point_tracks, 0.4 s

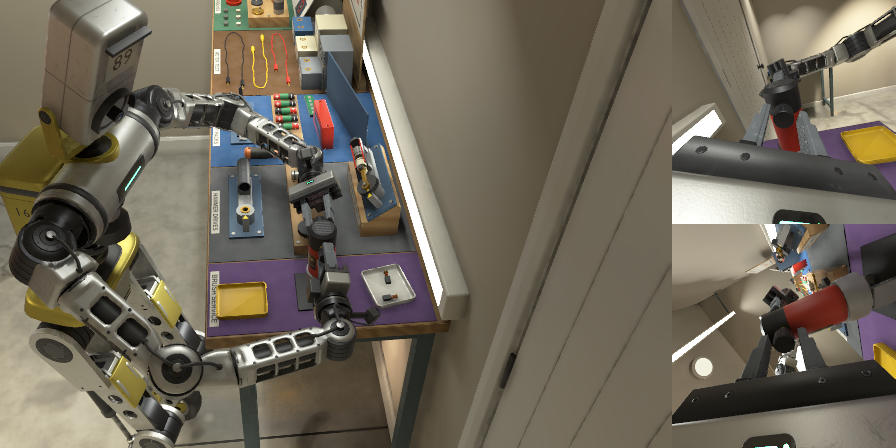R -21 66 1364, -12 -68 72, -23 73 65, 38. L -35 -5 1441, 12 68 -72, -91 37 19, 38. Base. Camera 1144, 4 -73 -68
0: (331.5, 301.1, 1.278)
1: (327.6, 245.7, 1.345)
2: (321.2, 265.7, 1.383)
10: (313.1, 184.6, 1.528)
11: (306.5, 225.4, 1.446)
12: (330.9, 215.5, 1.435)
base: (0.000, 0.000, 0.000)

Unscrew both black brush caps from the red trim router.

0: (331.6, 300.9, 1.277)
1: (337.3, 250.4, 1.358)
2: (311.6, 261.2, 1.370)
10: (313.3, 184.7, 1.527)
11: (315.7, 230.4, 1.459)
12: (322.2, 210.8, 1.422)
